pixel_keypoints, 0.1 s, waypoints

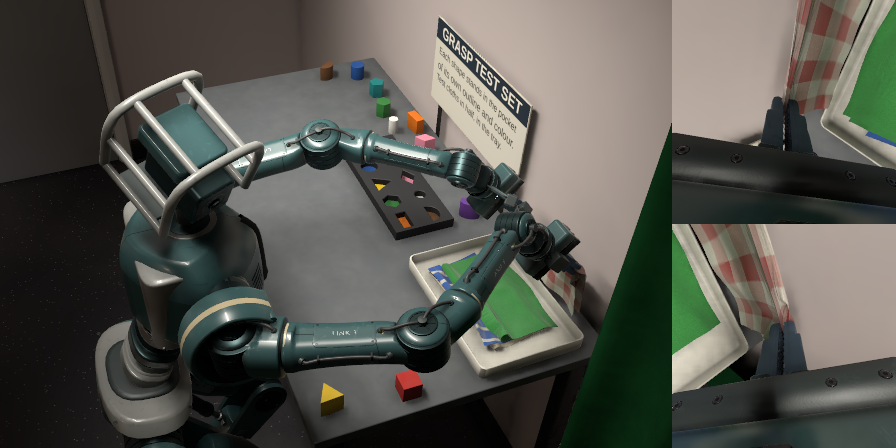R 470 85 1543, 69 37 63, 65 -69 -31, 3. L 398 -35 1685, 69 36 64, -64 71 30, 4. Base. Camera 1247, 0 -75 -66

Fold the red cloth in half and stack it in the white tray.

R698541505723579506734564504 L646450506672489506682474505 B500501500
